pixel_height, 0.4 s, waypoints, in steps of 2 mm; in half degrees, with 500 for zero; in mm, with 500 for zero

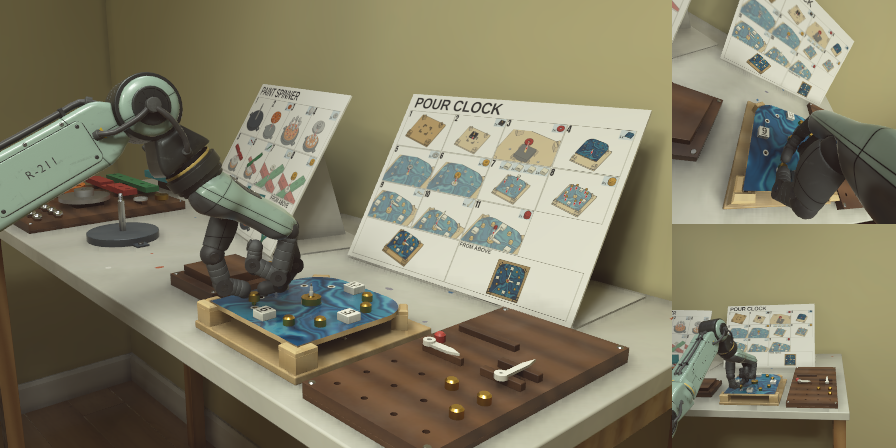R -97 297 813, -2 100 -1, 97 2 26, 1, tips 22 41 129, 26 68 131, 8 54 76, -14 51 67. Camera 1164, 0 24 97, 100 0 0

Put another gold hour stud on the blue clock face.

R255304430500500500499t501508497i501493496m500499501r500499501
